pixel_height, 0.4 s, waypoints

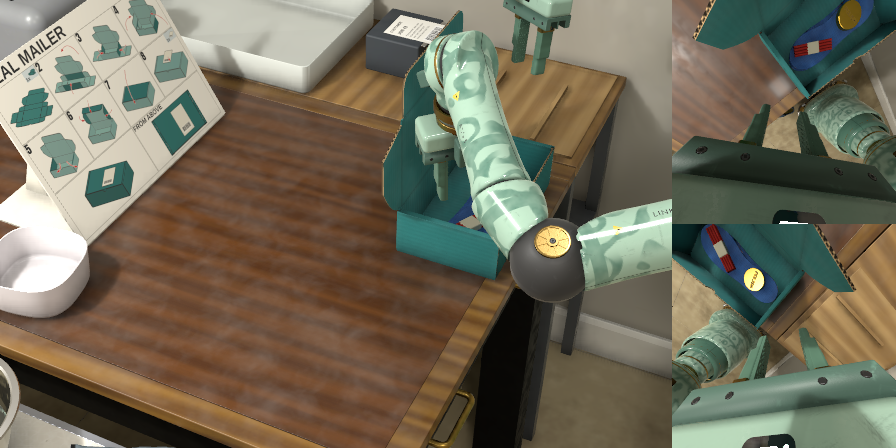R 298 905 1527, -7 99 -13, -47 8 88, 42. L 161 909 1201, 6 99 12, 98 -8 20, 38. Base. Camera 1101, -1 63 78, 100 1 0

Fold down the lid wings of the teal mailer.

R498024237500445508500 L405150235506557504500 B500500500
